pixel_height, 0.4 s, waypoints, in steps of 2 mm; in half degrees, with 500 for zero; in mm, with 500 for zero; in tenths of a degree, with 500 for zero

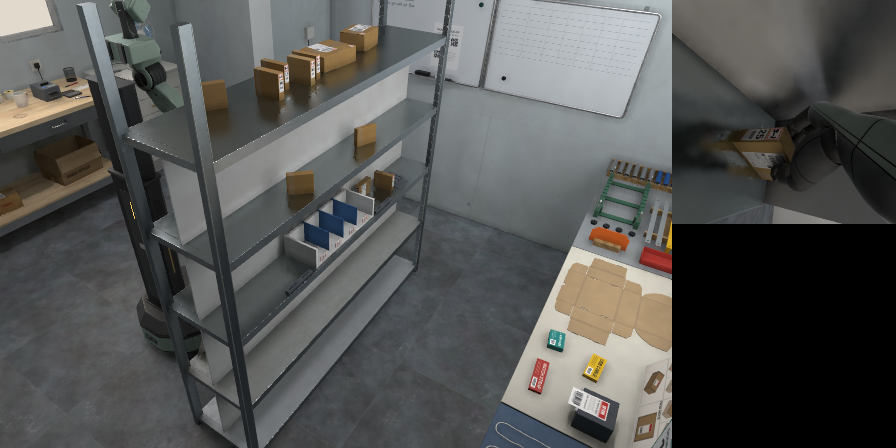R -336 1373 1815, -51 81 -29, 48 -1 -88, 24, tips 20 34 148, 31 76 150, 8 77 150, -13 49 74. Base. Camera 1440, 0 58 81, 100 -1 0

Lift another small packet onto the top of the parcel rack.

R263229039500496500485t501516496i499492498m499492497r500501496 B500500500
